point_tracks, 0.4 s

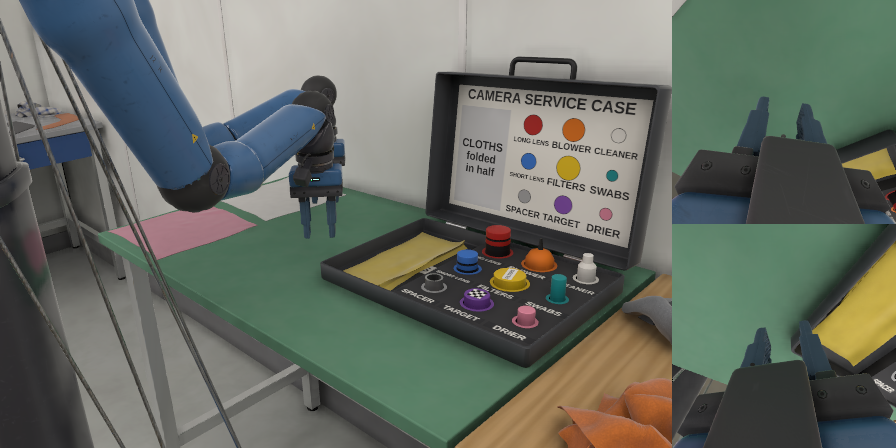R -31 11 1148, 5 93 36, 100 -4 -6, 36. L -23 -61 1334, 6 93 36, 100 -4 -6, 35. Base. Camera 498, -6 -93 -36
0: (314.6, 167.8, 1.104)
1: (304.0, 229.3, 1.149)
2: (333.6, 228.3, 1.146)
10: (320.9, 141.9, 1.291)
11: (337.0, 194.8, 1.332)
12: (312.0, 195.8, 1.335)
base: (0.000, 0.000, 0.000)

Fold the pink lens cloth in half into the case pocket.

0: (314.1, 167.4, 1.105)
1: (303.6, 228.9, 1.150)
2: (333.1, 227.9, 1.147)
10: (320.7, 141.9, 1.292)
11: (336.8, 194.7, 1.333)
12: (311.8, 195.8, 1.336)
base: (0.000, 0.000, 0.175)
